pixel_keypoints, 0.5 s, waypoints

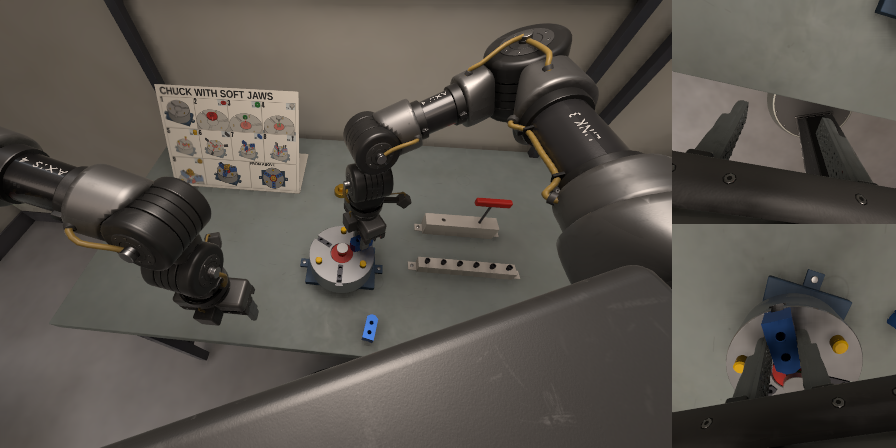R 62 38 680, 1 57 82, 41 75 -52, 26. L -199 171 536, 0 56 83, 100 8 -5, 69. Base. Head -17 56. Camera 1511, 0 -57 -82

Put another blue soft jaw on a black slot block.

R529475477519505488531536472 L374596500 B500500500
